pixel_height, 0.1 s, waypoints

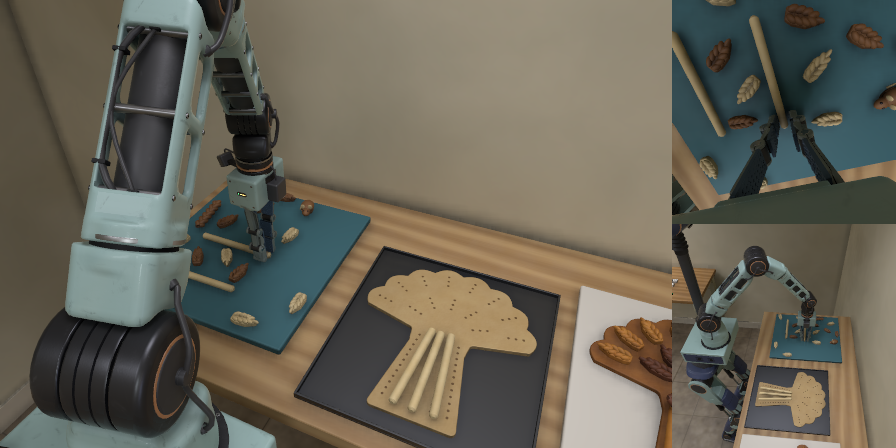R -147 635 771, -1 100 1, 42 0 91, 20. Base. Camera 674, -1 60 80, 100 1 0

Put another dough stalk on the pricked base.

R263246039500500500492 B500500500
